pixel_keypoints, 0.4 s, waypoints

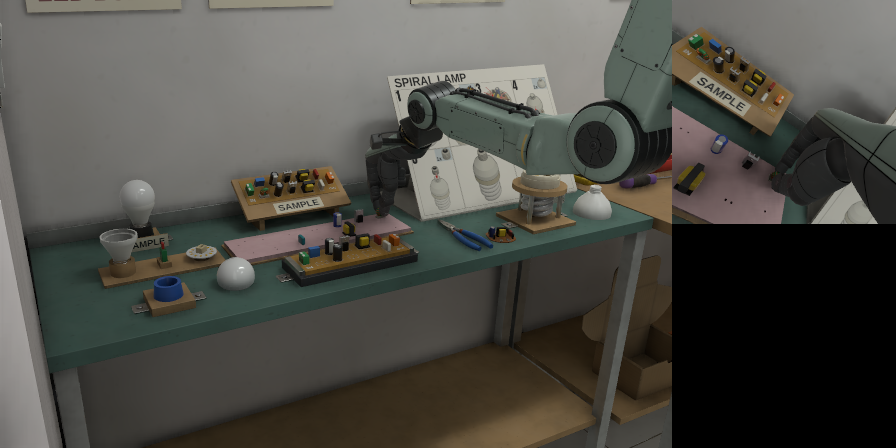R 89 -38 1270, -4 90 43, -38 -41 83, 0, tips 19 46 148, 22 66 150, 8 52 81, -13 49 73. Base. Camera 472, 1 -93 -37

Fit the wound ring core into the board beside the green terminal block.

R550350486546442486542436486t501511496i502489496m500501496r500502496 B500500500
